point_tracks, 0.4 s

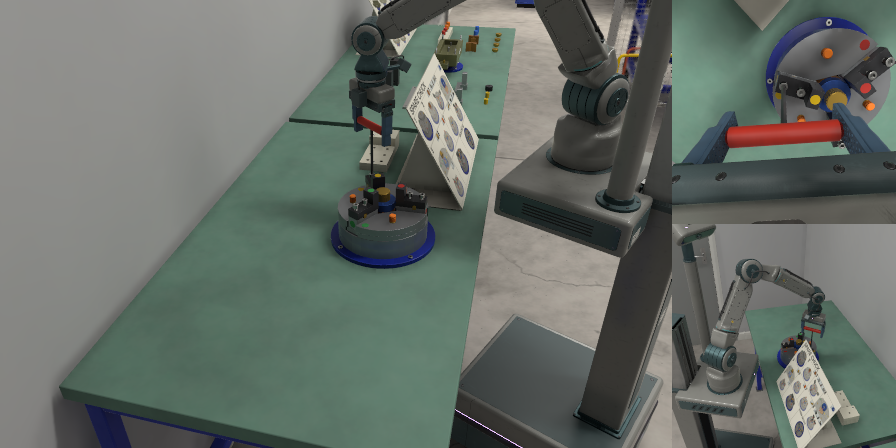R 83 -210 1416, 4 84 54, 57 43 -70, 95. Base. Camera 1679, -4 -84 -55
0: (370.4, 82.2, 1.351)
1: (356.2, 124.3, 1.457)
2: (386.5, 140.4, 1.376)
base: (0.000, 0.000, 0.000)

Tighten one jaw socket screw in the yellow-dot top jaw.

0: (370.7, 82.6, 1.349)
1: (369.3, 122.9, 1.460)
2: (372.7, 142.4, 1.372)
base: (0.000, 0.000, -0.001)
